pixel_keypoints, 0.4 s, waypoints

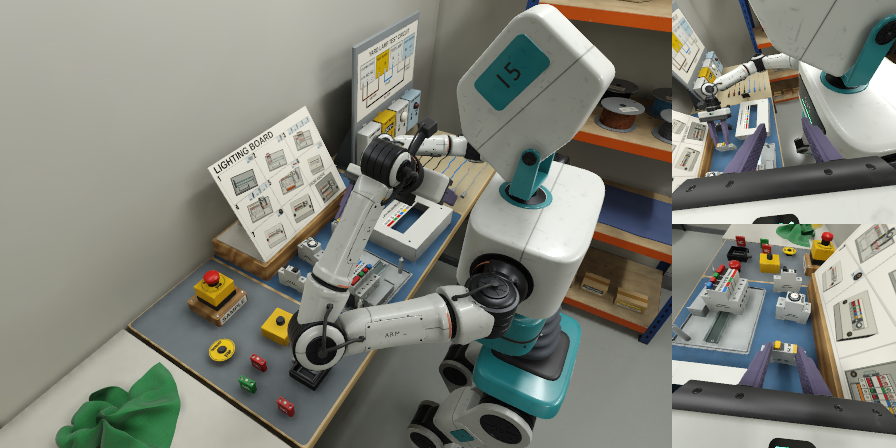R 31 -12 1339, -43 90 4, -78 -39 49, 44. L 200 -64 885, 48 11 87, 78 39 -49, 66. Base. Camera 926, -2 -76 -65

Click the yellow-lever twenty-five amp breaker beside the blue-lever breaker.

R532435462521496464507485461 L578434500616463500578441500
